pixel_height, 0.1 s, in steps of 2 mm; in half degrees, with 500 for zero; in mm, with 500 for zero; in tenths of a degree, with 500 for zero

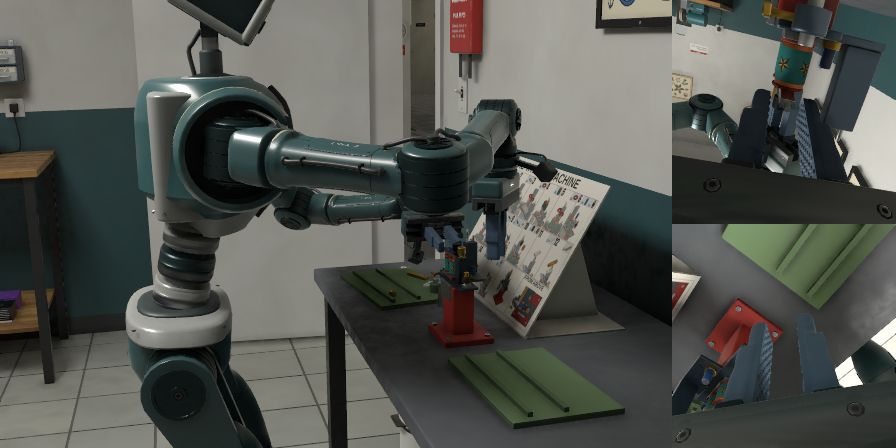R 247 340 1310, 1 100 -2, -44 -1 -90, 20. L 193 372 1478, 19 17 -97, 98 0 19, 22. Base. Camera 1379, -1 22 98, 100 3 0

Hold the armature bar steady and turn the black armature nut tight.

R485245519500462501500 L447244503500500500500
